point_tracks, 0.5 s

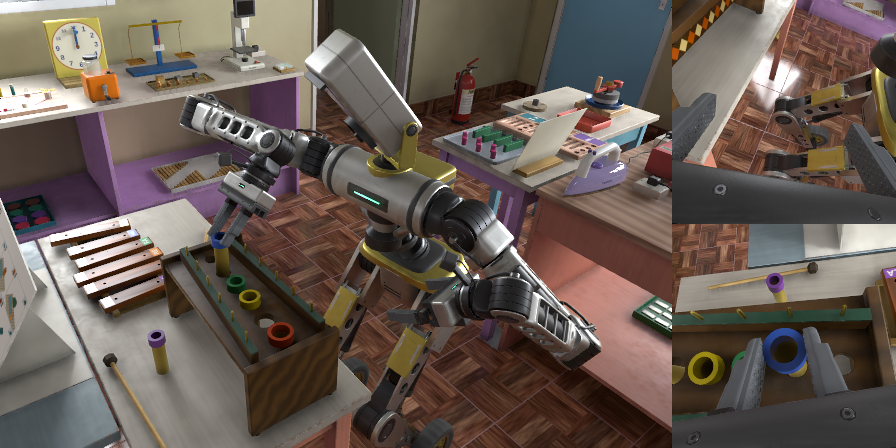R -229 24 1060, -53 85 -5, -70 -40 59, 33. L 147 142 1006, -62 10 77, 69 -40 61, 110. Base. Camera 1599, 4 -84 -53
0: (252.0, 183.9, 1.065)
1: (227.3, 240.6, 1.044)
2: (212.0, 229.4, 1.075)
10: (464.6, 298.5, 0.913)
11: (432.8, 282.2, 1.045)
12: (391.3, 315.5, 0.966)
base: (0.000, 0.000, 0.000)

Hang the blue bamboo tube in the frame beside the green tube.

0: (253.4, 211.8, 1.100)
1: (228.1, 266.1, 1.082)
2: (216.0, 256.7, 1.107)
